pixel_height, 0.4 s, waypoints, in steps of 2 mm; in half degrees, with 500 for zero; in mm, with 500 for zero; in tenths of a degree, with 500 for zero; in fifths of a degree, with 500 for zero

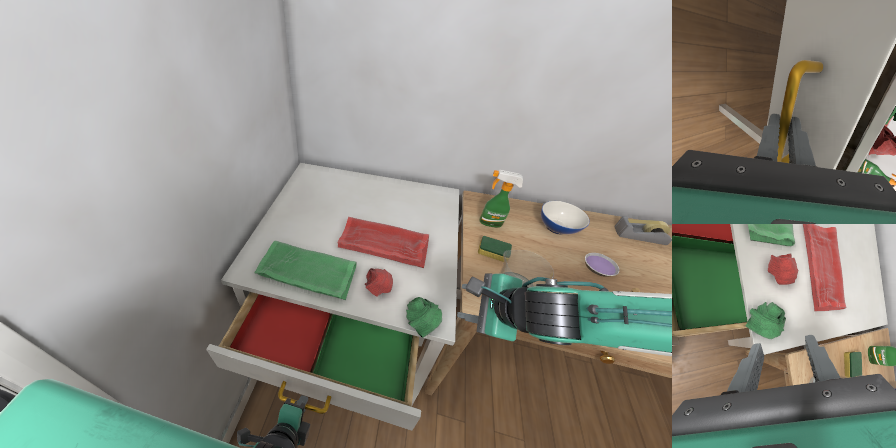R 278 588 368, -22 78 58, 24 -54 81, 50. L -89 912 263, 22 66 72, 18 -75 63, 12. Base. Head 16 44. Camera 1586, 0 70 72, 100 0 0

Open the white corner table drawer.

R466301499501500500500 L300409337498500500488 B500500500 E501500
